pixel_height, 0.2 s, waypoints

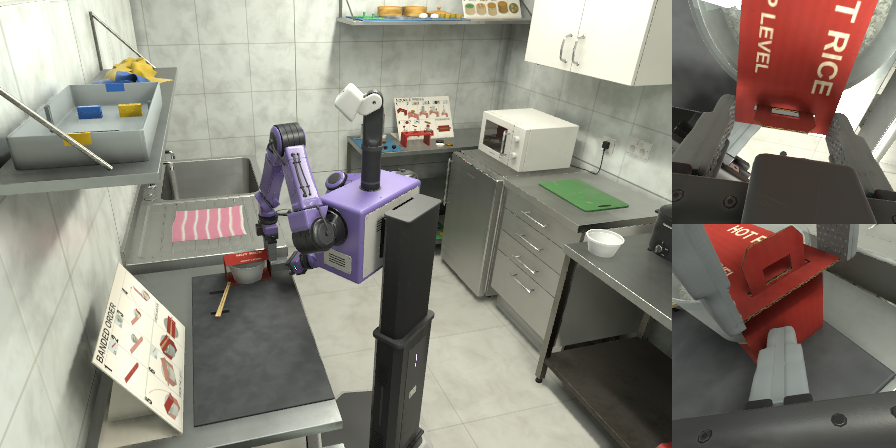R -216 941 1537, -89 37 26, 28 0 96, 0. L -233 886 1554, 0 100 0, -32 0 95, 80. Base. Camera 986, 0 44 90, 100 -1 0

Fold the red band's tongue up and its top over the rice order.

R274266046500500500500 L269251098500500500514 B500500500
